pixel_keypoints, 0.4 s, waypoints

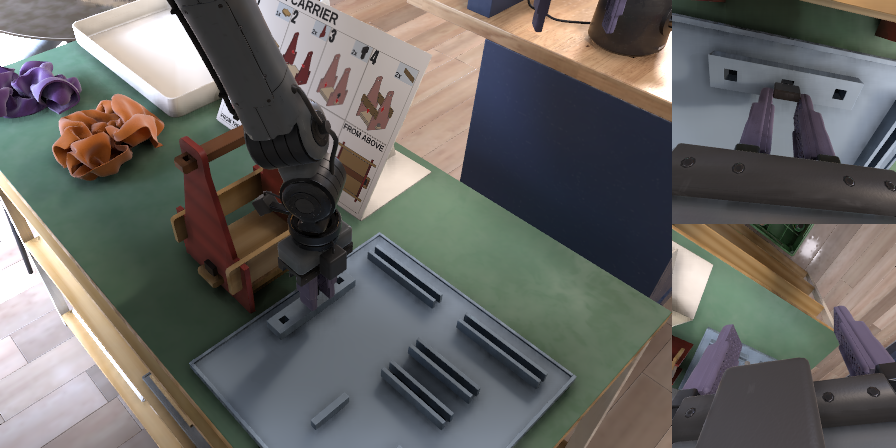R 356 -303 941, 0 71 70, 100 3 -3, 94. L -27 101 918, 0 71 70, 73 -48 48, 23. Base. Camera 1628, 0 -71 -70

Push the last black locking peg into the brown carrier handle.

L478506490485588485475599497 B500500500
